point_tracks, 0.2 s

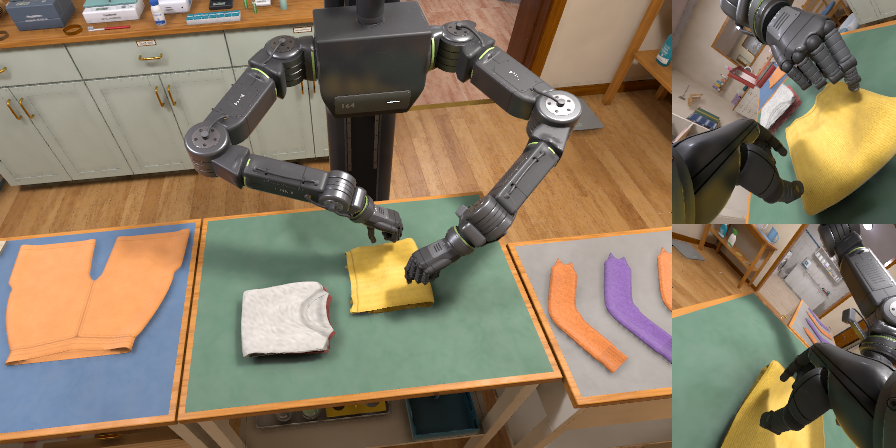R 121 32 1041, 13 68 72, 99 -12 -7, 29, tips 13 7 105, 13 62 105, 5 36 63, -8 34 55, -18 33 50. L 186 119 961, -8 76 65, 98 -6 20, 23, tips 13 -15 105, 13 -65 105, 5 -37 62, -8 -34 56, -18 -32 51. Base. Camera 1695, -4 -64 -77
0: (383.6, 200.3, 0.955)
1: (375.8, 237.9, 1.043)
2: (396.6, 235.4, 1.040)
3: (0.013, 0.007, 0.105)
4: (0.013, 0.062, 0.105)
5: (0.005, 0.036, 0.063)
6: (-0.008, 0.034, 0.055)
7: (-0.018, 0.033, 0.050)
10: (432.4, 237.2, 0.883)
11: (429.0, 276.6, 0.965)
12: (410.7, 278.3, 0.957)
13: (0.013, -0.015, 0.105)
14: (0.013, -0.065, 0.105)
15: (0.005, -0.037, 0.062)
16: (-0.008, -0.034, 0.056)
17: (-0.018, -0.032, 0.051)
base: (0.000, 0.000, 0.000)

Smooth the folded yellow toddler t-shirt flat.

0: (407.4, 197.0, 0.957)
1: (396.8, 236.3, 1.039)
2: (413.6, 235.0, 1.039)
3: (0.013, 0.016, 0.105)
4: (0.013, 0.060, 0.106)
5: (0.005, 0.037, 0.063)
7: (-0.017, 0.033, 0.050)
10: (438.7, 235.5, 0.886)
11: (437.8, 277.6, 0.962)
12: (418.2, 279.3, 0.954)
13: (0.013, -0.012, 0.105)
14: (0.013, -0.064, 0.105)
16: (-0.008, -0.034, 0.057)
17: (-0.018, -0.032, 0.050)
